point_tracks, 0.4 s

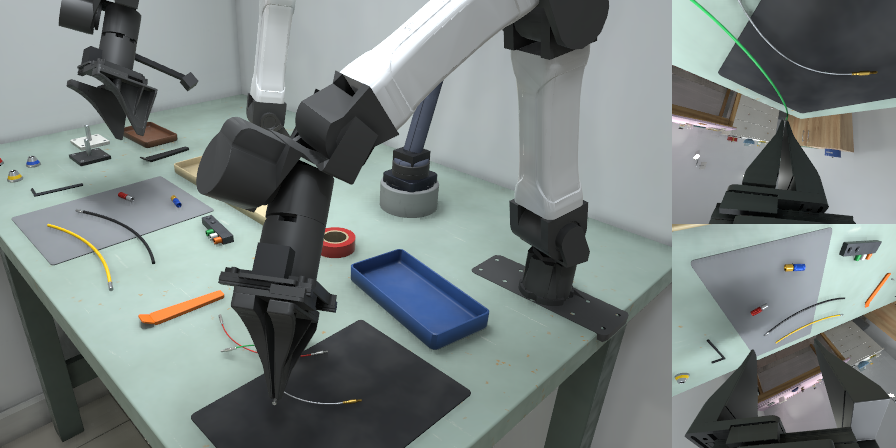R -350 -159 981, -12 99 -11, 71 1 -70, 75. L -54 150 535, -17 95 -27, 97 11 -21, 3. Camera 1241, 0 -89 -47
0: (140.4, 62.3, 0.994)
1: (116.7, 132.5, 1.015)
2: (142.5, 126.9, 0.948)
10: (300.3, 259.9, 0.567)
11: (288.3, 387.1, 0.532)
12: (265.1, 382.9, 0.537)

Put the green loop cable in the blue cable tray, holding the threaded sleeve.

10: (336.5, 213.8, 0.574)
11: (325.5, 336.1, 0.540)
12: (304.9, 332.8, 0.544)
